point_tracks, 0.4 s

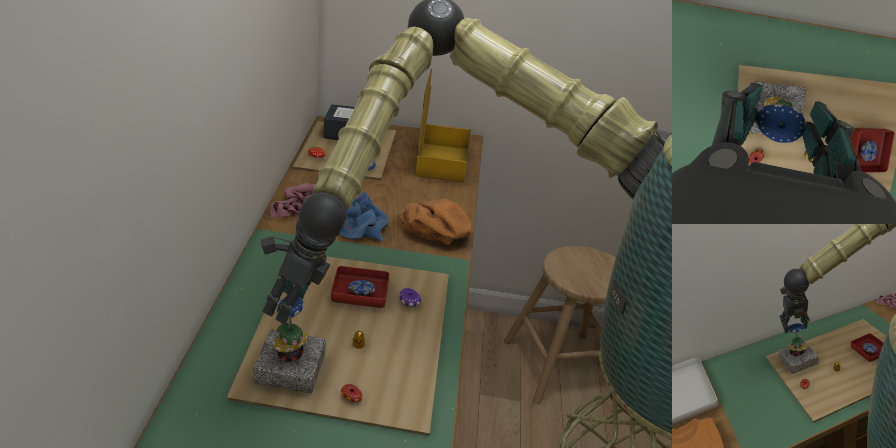R -101 151 1435, -33 71 62, 37 -50 78, 64. Camera 1112, 3 -83 -55
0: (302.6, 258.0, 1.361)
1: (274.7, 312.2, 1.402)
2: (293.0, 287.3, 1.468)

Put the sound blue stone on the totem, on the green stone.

0: (302.5, 259.9, 1.363)
1: (275.8, 312.5, 1.408)
2: (292.0, 290.5, 1.466)
